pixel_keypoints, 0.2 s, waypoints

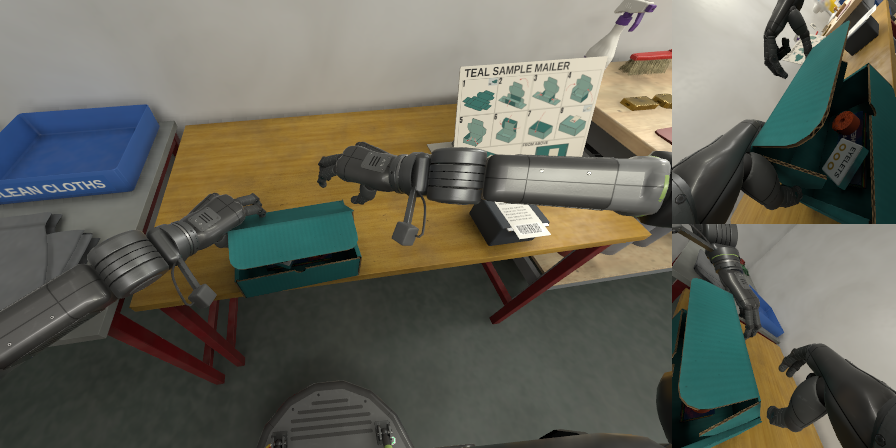R 10 -67 534, -29 21 93, -83 -54 -14, 53, tips 15 13 124, 24 81 125, 6 81 125, -10 40 64, -21 39 58. L -185 5 570, 10 13 99, -61 79 -4, 61, tips 15 -9 124, 24 -85 125, 7 -84 126, -10 -40 66, -21 -39 60. Base. Head -5 49. Camera 571, 1 -61 -79

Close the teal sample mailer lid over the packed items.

R525394455520458463484421466t500496500i500503500m500504500r500500502l500500502 L382489510400522507420485509t500499500i500509500m500499500r500501500l500500500 B500500500 E500500
